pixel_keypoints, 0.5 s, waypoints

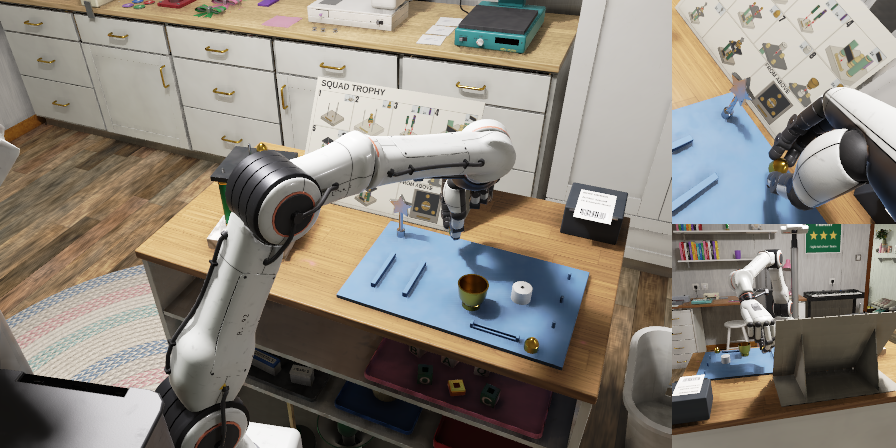R 249 3 1282, 6 80 60, 5 -60 80, 15, tips 21 48 176, 34 83 178, 9 85 177, -14 58 84, -30 58 76. Base. Camera 1650, -5 -80 -59

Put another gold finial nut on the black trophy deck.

R587357466586439472583431463t502524492i497488496m500489495r499502496l500501497 B500500500
